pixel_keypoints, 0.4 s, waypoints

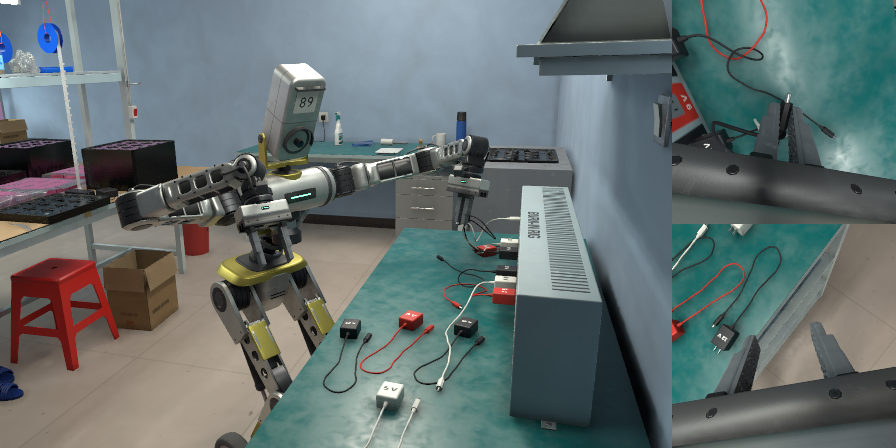R -129 72 1241, 31 93 -22, -85 16 -50, 54. L 357 -13 1652, -17 98 10, -65 -19 73, 11. Base. Camera 605, -3 -96 -27

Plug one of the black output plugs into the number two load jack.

R424472500 L631416518626478506633477518 B500500500
